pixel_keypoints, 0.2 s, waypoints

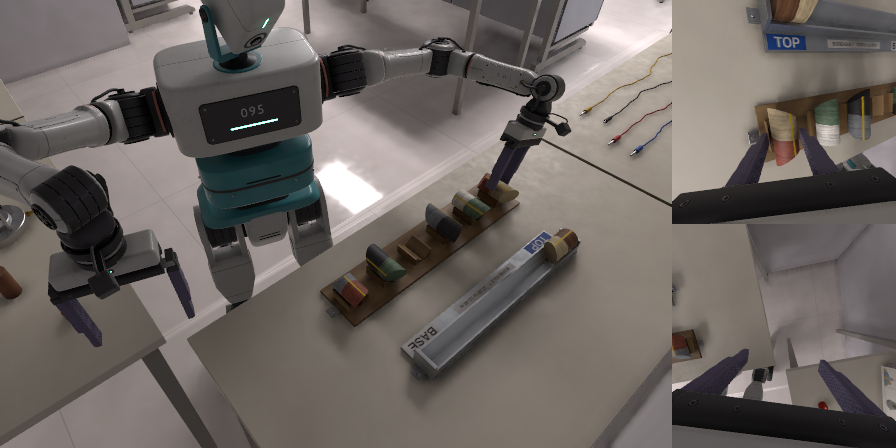R -297 151 719, 3 69 72, -94 26 -22, 128. L 424 -107 1223, -28 81 51, -72 17 -67, 57. Base. Camera 874, -3 -69 -72

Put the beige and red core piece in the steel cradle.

R279572501 L676380488650445503667433497 B500500500
